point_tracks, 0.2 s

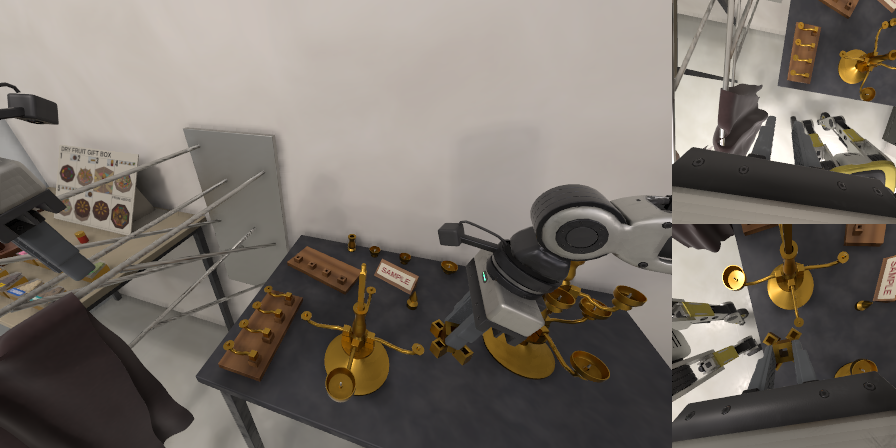R 174 155 377, -28 76 59, 30 -51 80, 24. L -292 43 281, 7 72 69, 93 20 -30, 24. Base. Head 1 33. Camera 559, 0 -84 -54
0: (510.3, 277.1, 0.306)
1: (455.4, 342.4, 0.359)
2: (453.3, 317.3, 0.394)
10: (-56.7, 165.8, 0.198)
11: (79.4, 267.1, 0.274)
12: (54.3, 257.3, 0.287)
base: (0.000, 0.000, 0.000)
head: (0.024, 0.572)

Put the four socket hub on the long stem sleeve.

0: (491.7, 238.8, 0.300)
1: (438.3, 304.2, 0.363)
2: (438.1, 293.8, 0.379)
10: (-57.3, 165.8, 0.198)
11: (79.1, 267.1, 0.274)
12: (54.0, 257.4, 0.287)
head: (0.022, 0.572)
